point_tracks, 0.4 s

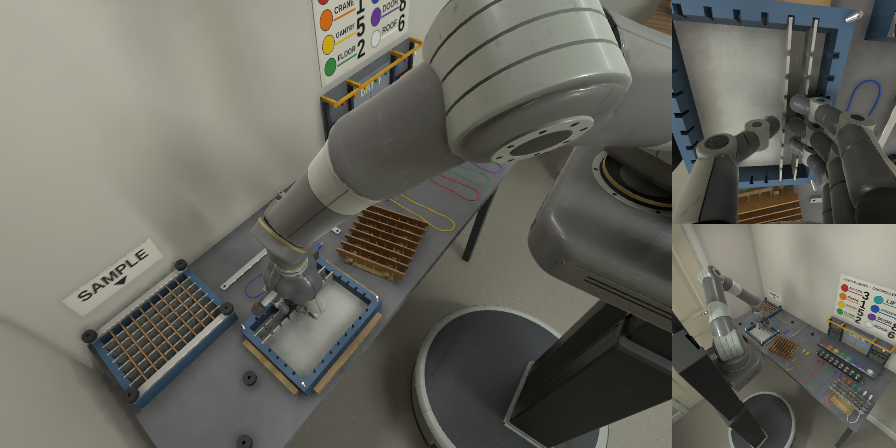R -81 172 785, -1 58 81, -76 -53 37, 9, tips 0 -17 175, 30 16 178, 0 15 178, -30 16 178. Base. Camera 1556, -7 -64 -77
0: (293.2, 276.3, 0.688)
1: (302.8, 305.5, 0.780)
2: (293.3, 297.3, 0.791)
3: (0.000, -0.017, 0.175)
4: (0.030, 0.016, 0.178)
5: (0.000, 0.015, 0.178)
6: (-0.030, 0.016, 0.178)
base: (0.000, 0.000, 0.000)

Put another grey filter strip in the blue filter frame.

0: (305.9, 250.9, 0.677)
1: (312.6, 282.3, 0.771)
2: (305.8, 276.8, 0.778)
3: (0.000, -0.003, 0.170)
4: (0.030, 0.009, 0.176)
5: (0.000, 0.009, 0.176)
6: (-0.030, 0.009, 0.175)
base: (0.000, 0.000, -0.001)
